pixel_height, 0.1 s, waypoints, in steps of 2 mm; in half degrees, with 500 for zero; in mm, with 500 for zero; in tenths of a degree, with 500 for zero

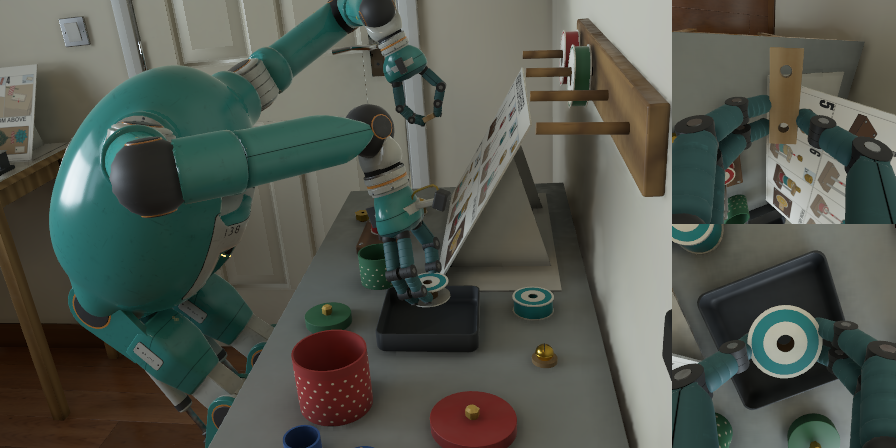R 73 459 858, 25 95 -20, -50 -5 -87, 39, tips 0 -28 145, 12 29 146, -12 27 146. L 152 345 1393, 36 92 -12, 91 -38 -19, 18, tips 0 18 144, 12 -17 145, -12 -17 146. Base. Camera 1287, -5 38 93, 99 12 0

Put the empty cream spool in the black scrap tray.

R427309394500500504486t500508498i500491497m500495499 L428114470500500500485t500481491i500516493m500514495 B500500500
